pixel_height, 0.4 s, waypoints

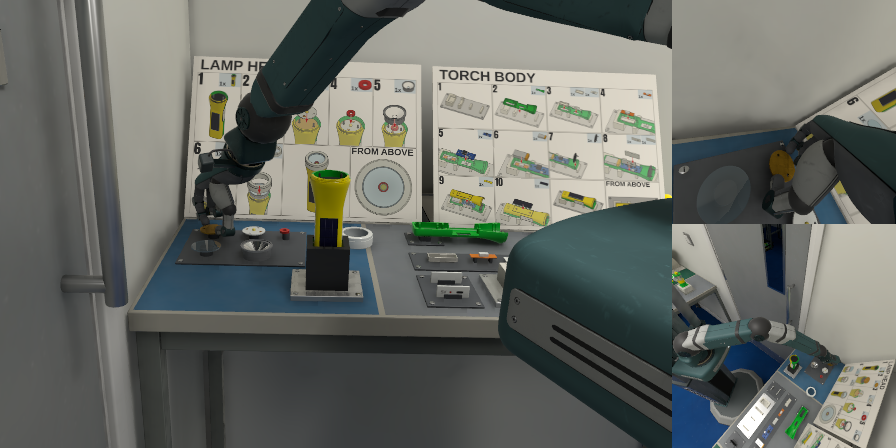R -185 361 923, -5 100 -4, -61 0 79, 22, tips 17 21 106, 17 72 107, 6 44 69. Camera 372, 1 34 94, 100 -4 0

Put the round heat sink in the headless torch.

R243158148498504501498t500501500i500499500m500500500
